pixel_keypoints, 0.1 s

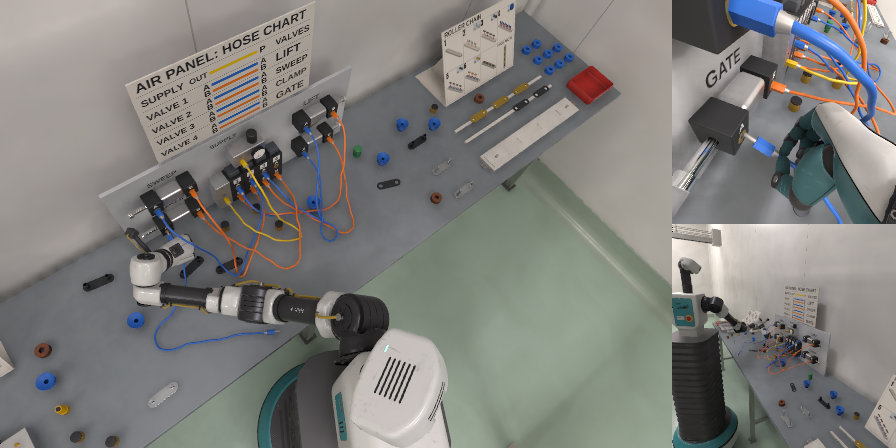R -488 67 1414, -35 9 93, 79 -51 34, 0, tips 18 36 106, 19 51 109, 7 44 67, -10 42 59, -22 41 54. Base. Camera 2301, 11 -42 -90

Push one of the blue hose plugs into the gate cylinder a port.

R341526499t501506497i502492495m500501498r500500498l501501499 B500500500
